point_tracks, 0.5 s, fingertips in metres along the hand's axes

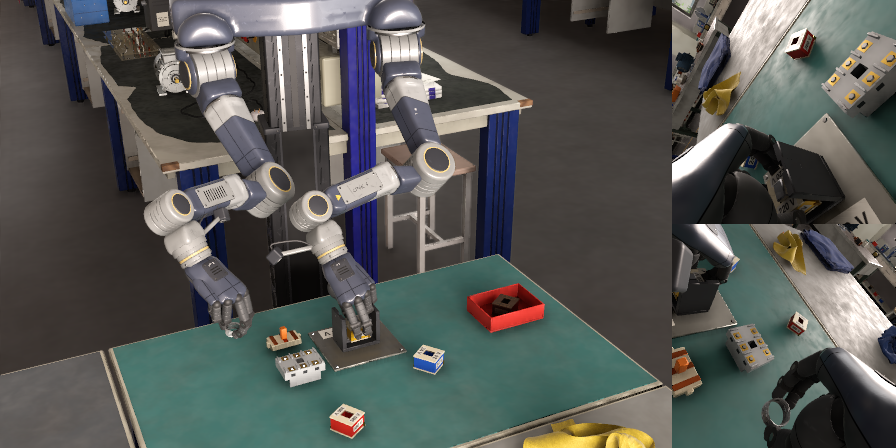R -190 187 1622, 4 90 44, 79 24 -56, 23, tips 16 28 124, 24 66 125, 6 65 124, -10 43 56, -22 41 51. L 38 195 1718, 27 82 50, -39 -38 84, 36, tips 15 -20 124, 23 -71 125, 6 -71 125, -10 -43 56, -22 -42 51. Base. Camera 975, -3 -90 -44
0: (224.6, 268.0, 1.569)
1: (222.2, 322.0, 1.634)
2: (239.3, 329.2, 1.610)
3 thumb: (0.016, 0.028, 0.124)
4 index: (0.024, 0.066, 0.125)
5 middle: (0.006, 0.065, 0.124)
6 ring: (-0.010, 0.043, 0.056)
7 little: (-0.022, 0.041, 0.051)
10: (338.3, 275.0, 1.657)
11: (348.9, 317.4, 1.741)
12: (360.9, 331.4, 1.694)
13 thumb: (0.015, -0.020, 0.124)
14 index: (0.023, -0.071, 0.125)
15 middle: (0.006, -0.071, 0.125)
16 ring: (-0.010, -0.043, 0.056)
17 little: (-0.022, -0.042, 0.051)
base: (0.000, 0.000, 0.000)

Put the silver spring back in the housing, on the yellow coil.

0: (224.6, 268.2, 1.569)
1: (225.3, 323.4, 1.630)
2: (236.2, 328.0, 1.614)
3 thumb: (0.018, 0.041, 0.121)
4 index: (0.022, 0.057, 0.123)
5 middle: (0.006, 0.061, 0.123)
7 little: (-0.021, 0.041, 0.052)
10: (338.2, 274.5, 1.657)
11: (347.8, 315.8, 1.745)
12: (362.0, 332.3, 1.689)
13 thumb: (0.015, -0.014, 0.124)
14 index: (0.024, -0.077, 0.125)
15 middle: (0.006, -0.077, 0.125)
17 little: (-0.021, -0.041, 0.052)
